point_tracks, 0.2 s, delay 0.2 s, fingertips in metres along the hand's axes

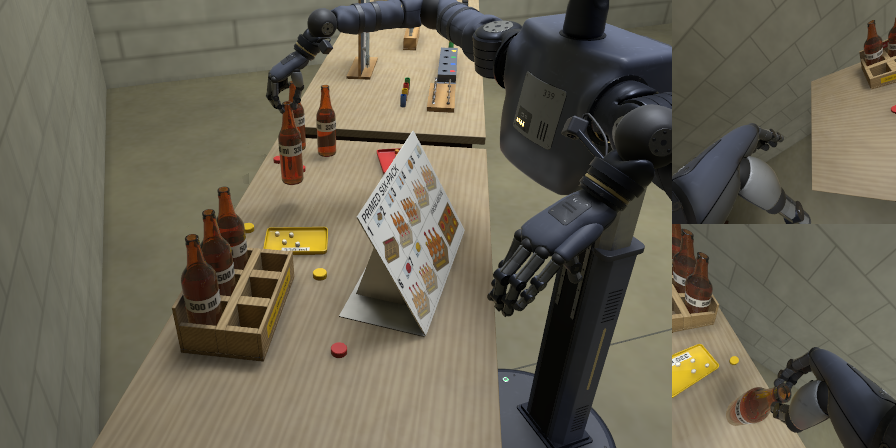R -126 -303 1599, 2 84 54, -96 16 -22, 17, tips 15 28 124, 24 61 126, 7 60 125, -10 43 56, -22 42 51. L 257 78 797, 2 84 54, 94 -20 27, 96, tips 15 12 123, 21 -106 124, 4 -106 125, -13 -107 122, -28 -104 102. Base. Camera 903, -2 -84 -54
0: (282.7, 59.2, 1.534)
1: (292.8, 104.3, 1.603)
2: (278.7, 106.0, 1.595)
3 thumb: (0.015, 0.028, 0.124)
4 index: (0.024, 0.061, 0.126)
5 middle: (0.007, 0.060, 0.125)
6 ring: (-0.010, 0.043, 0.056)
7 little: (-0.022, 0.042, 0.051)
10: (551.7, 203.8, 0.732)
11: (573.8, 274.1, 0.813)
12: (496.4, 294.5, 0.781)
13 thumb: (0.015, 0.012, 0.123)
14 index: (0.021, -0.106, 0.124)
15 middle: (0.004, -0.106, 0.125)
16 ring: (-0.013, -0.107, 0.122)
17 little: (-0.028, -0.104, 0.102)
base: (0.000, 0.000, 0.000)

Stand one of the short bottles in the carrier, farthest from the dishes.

0: (282.2, 59.6, 1.434)
1: (290.0, 108.0, 1.502)
2: (280.9, 109.2, 1.496)
3 thumb: (0.018, 0.051, 0.116)
4 index: (0.022, 0.048, 0.121)
5 middle: (0.006, 0.049, 0.120)
7 little: (-0.022, 0.042, 0.050)
10: (552.6, 204.2, 0.732)
11: (574.5, 274.5, 0.813)
12: (497.1, 294.9, 0.781)
